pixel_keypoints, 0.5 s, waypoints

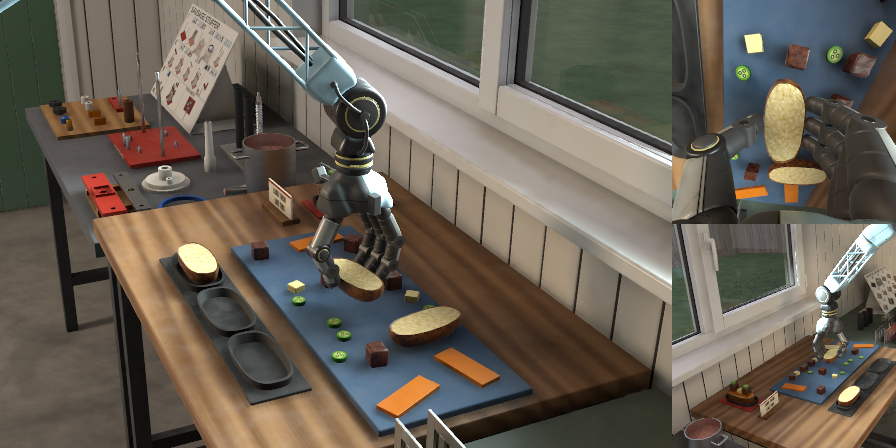R 27 74 1569, -1 91 42, 83 -23 51, 52, tips 0 -38 176, 30 35 178, 0 37 178, -30 36 178. Base. Camera 800, 0 -91 -42

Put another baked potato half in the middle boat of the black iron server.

R405468492391575496424564488t500505499i500497499m500498500r500498499 B500500500
